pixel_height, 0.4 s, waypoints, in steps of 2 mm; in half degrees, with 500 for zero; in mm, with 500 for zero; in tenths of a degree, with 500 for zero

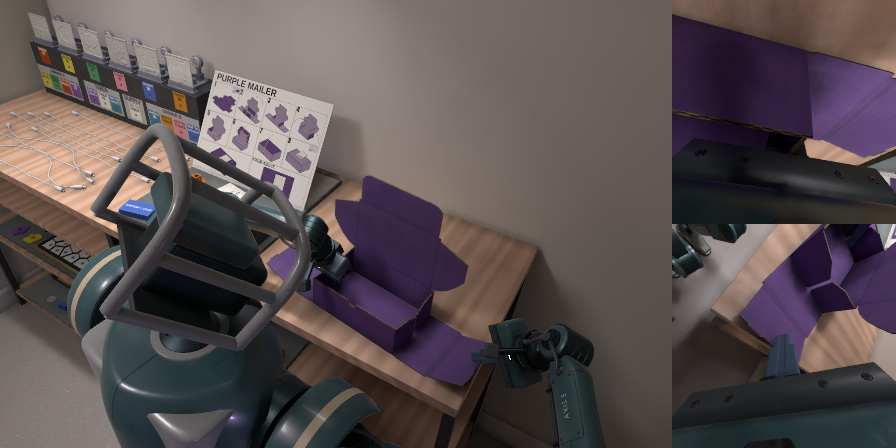R 293 801 623, -40 76 51, -24 -63 74, 0. L 19 846 875, 27 91 32, -76 0 65, 2. Base. Camera 1726, 1 61 79, 100 -2 0

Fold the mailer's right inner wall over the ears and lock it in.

R490364459507490470500 L335281435500500500498 B500500500
